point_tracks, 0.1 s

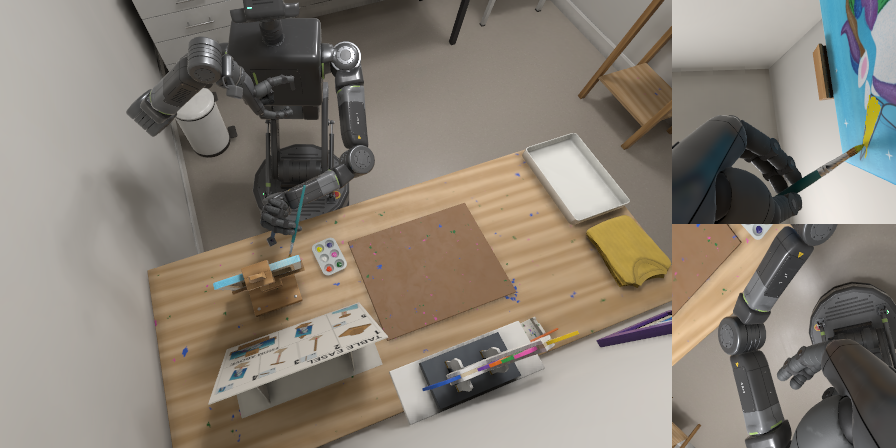R -124 -327 938, 85 -29 44, -17 64 75, 72, tips 15 3 124, 24 90 126, 6 90 125, -10 41 66, -21 40 59. L -103 10 894, 74 25 -63, 64 2 76, 4, tips 15 -38 125, 24 -57 126, 6 -57 125, -10 -43 56, -22 -42 51. Base. Camera 1145, -1 -43 -90
0: (241.5, 102.1, 0.885)
1: (287.9, 78.1, 0.903)
2: (285.4, 110.8, 0.972)
3: (0.015, 0.003, 0.124)
4: (0.024, 0.090, 0.126)
5: (0.006, 0.090, 0.125)
6: (-0.010, 0.041, 0.066)
7: (-0.021, 0.040, 0.059)
10: (262.6, 215.2, 0.969)
11: (296.4, 227.1, 0.903)
12: (289.1, 227.0, 0.885)
13: (0.015, -0.038, 0.125)
14: (0.024, -0.057, 0.126)
15: (0.006, -0.057, 0.125)
16: (-0.010, -0.043, 0.056)
17: (-0.022, -0.042, 0.051)
base: (0.000, 0.000, 0.000)

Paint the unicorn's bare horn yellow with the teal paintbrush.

0: (241.5, 102.1, 0.885)
1: (287.8, 78.1, 0.903)
2: (285.3, 110.9, 0.972)
3: (0.015, 0.002, 0.124)
5: (0.006, 0.091, 0.125)
10: (265.0, 214.0, 0.965)
11: (298.5, 225.7, 0.898)
12: (292.5, 225.6, 0.883)
13: (0.015, -0.047, 0.122)
14: (0.023, -0.052, 0.124)
15: (0.006, -0.053, 0.124)
16: (-0.010, -0.042, 0.056)
